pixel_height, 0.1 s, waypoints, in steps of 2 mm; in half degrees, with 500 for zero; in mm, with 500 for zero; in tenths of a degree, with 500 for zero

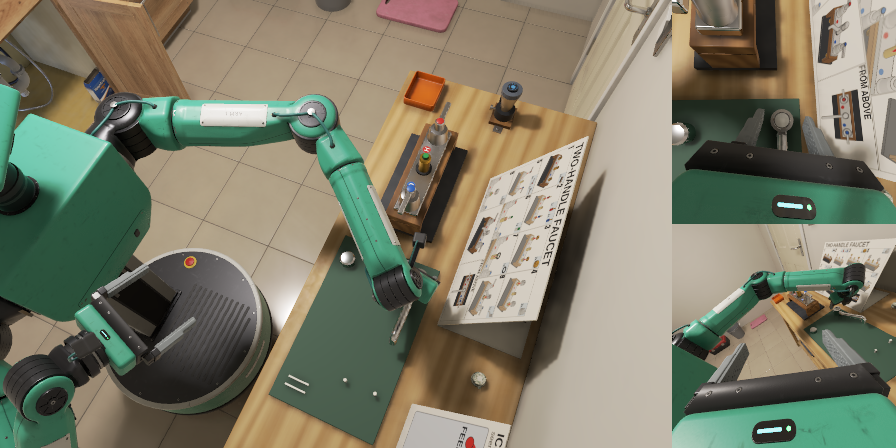R -338 757 247, 61 35 71, 68 23 -69, 110. L 112 1060 392, 30 84 45, 82 1 -58, 58. Base. Camera 1937, -7 90 44, 100 7 0

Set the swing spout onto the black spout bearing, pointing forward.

R164297590500500500500 L418273432 B499499500
